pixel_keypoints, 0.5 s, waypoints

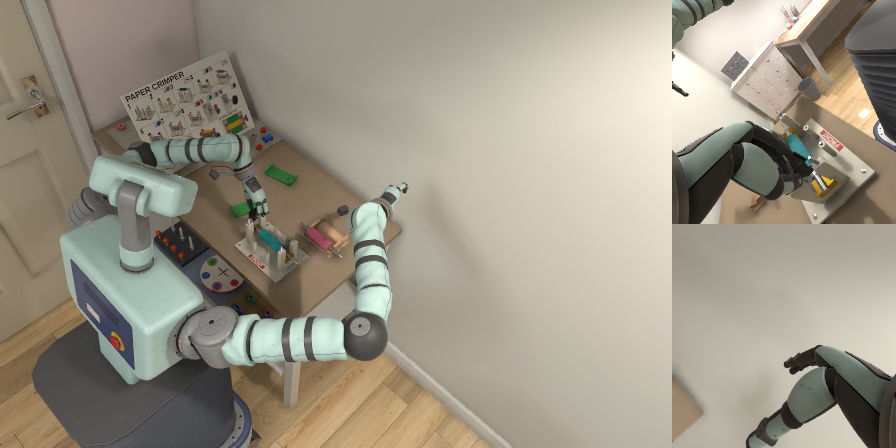R 144 -50 1406, 19 25 95, 54 -83 11, 81, tips 13 -10 103, 18 89 104, 3 90 105. L -234 -36 1579, -9 62 78, -72 -58 38, 15, tips 13 -25 104, 20 -52 105, 5 -53 105. Base. Camera 1363, 9 -62 -78

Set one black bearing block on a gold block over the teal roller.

R549448500i500500500 L418442506416480503421486507t501488496i499507498m500505497 B500500500
